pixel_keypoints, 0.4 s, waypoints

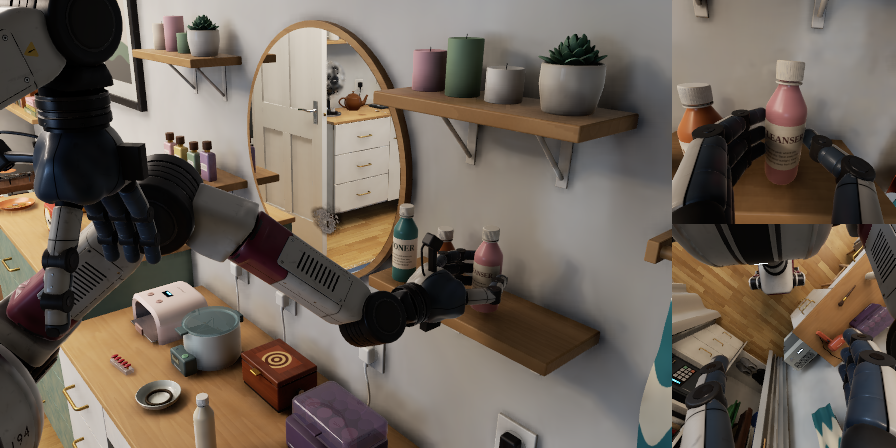R -225 52 581, 0 94 35, 11 -35 93, 126, tips 0 -75 145, 23 74 147, 0 74 147, -23 74 147. L 233 81 964, 79 -21 58, 61 28 -74, 38, tips 0 29 145, 23 -27 146, 0 -27 147, -23 -27 147. Camera 487, 0 -94 -35

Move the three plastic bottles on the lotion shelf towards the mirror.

R246396500 L590606502654581509632568497t500487496i500506498m500507498r500507498
